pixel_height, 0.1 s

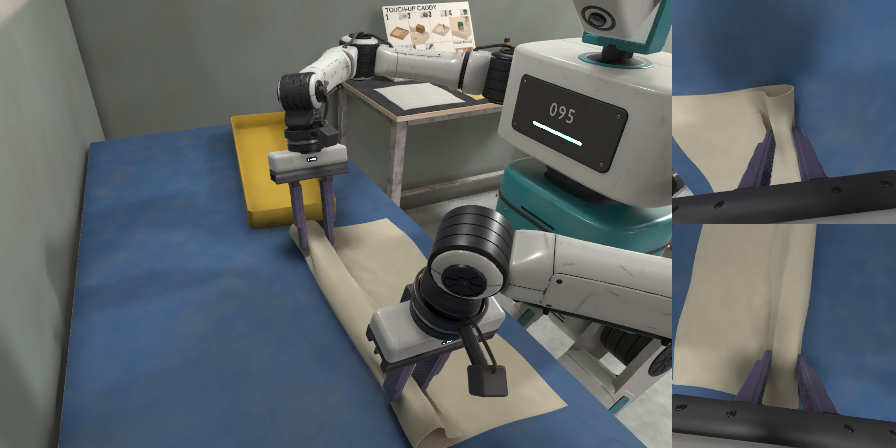R -34 474 679, 9 97 -24, -93 -1 -36, 38. L 88 473 366, -9 97 24, -93 0 -36, 28. Base. Camera 507, 0 54 84, 100 0 0

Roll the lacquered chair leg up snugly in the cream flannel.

R316238033499500503490 L406383034499499503490 B500500500
